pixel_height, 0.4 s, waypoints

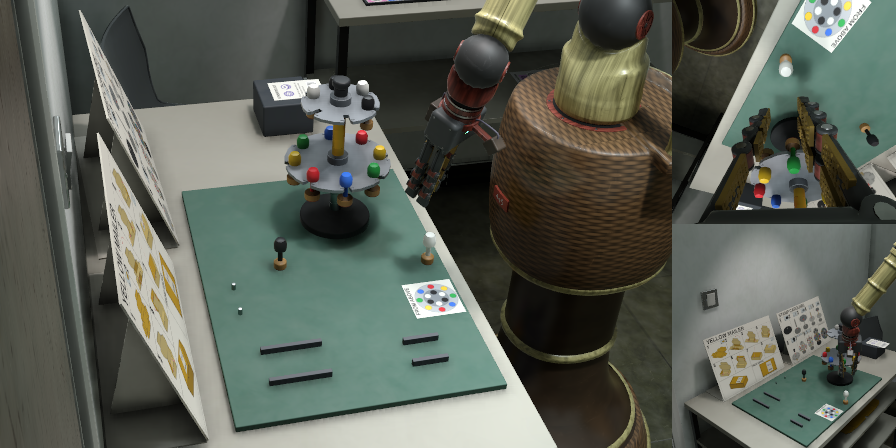R 199 980 1439, -19 96 18, -66 1 -75, 34. Base. Camera 1146, 3 60 80, 100 -4 0

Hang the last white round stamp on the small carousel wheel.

R436219111499501499500 B500500500
